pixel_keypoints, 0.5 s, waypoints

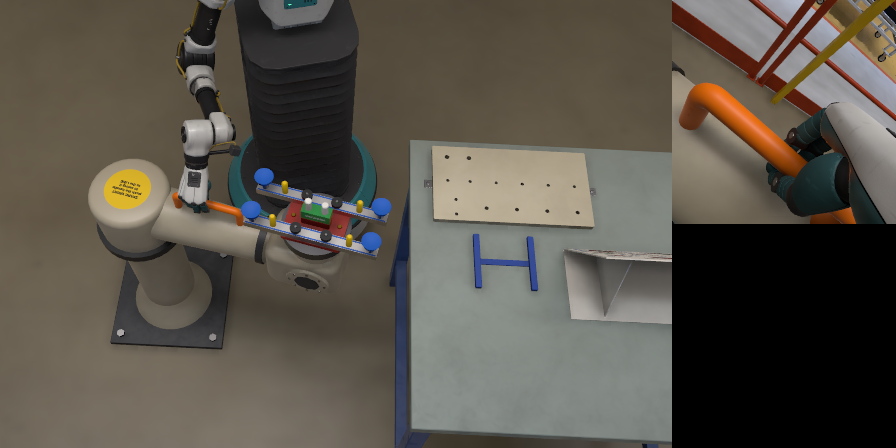R -360 -46 1990, -2 47 88, -12 88 -47, 0, tips 17 43 122, 23 51 124, 5 38 118, -10 43 55, -22 42 51. Base. Camera 2524, 2 -47 -88

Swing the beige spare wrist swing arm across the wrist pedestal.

R359448494366477494365486494t502531483i495482491m500498498r500500500l501499501 B500500500
